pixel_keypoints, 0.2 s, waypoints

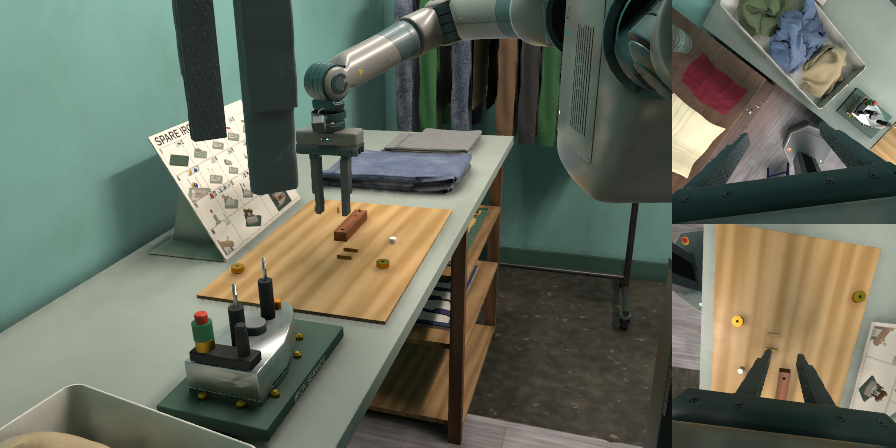R -6 -33 1379, 4 94 35, -93 -9 34, 46. L -62 -50 409, 4 93 36, -41 -31 86, 128. Base. Camera 565, -4 -93 -35

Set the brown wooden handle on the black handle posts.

R503391556520473555491469554 L378101500 B500500500
